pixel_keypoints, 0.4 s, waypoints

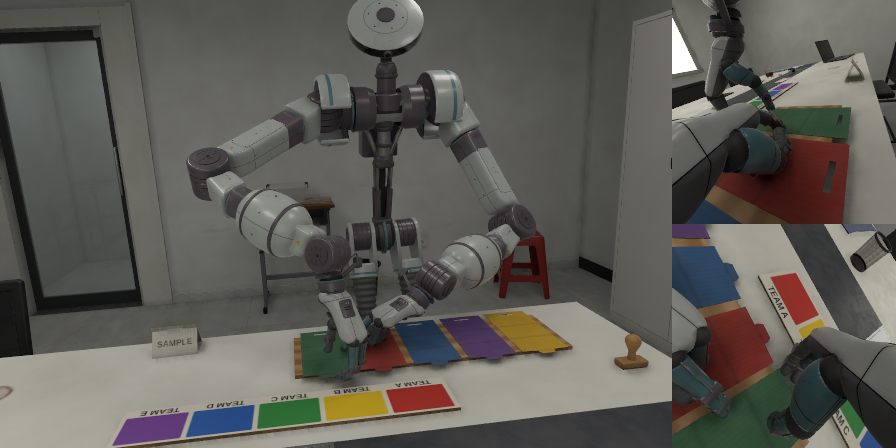R 4 313 1039, -26 85 46, 53 52 -66, 59, tips 21 19 153, 31 100 155, 6 97 154. L 89 326 1171, -39 89 25, 68 8 73, 0, tips 44 -96 117, 41 -138 149, 7 -50 81. Base. Camera 564, -6 -98 -21

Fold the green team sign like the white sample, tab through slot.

R513623505492667501508698505t500500500i500496500m500500500 L551629499535686501530687501t500500500i495511504m500500500 B500500500
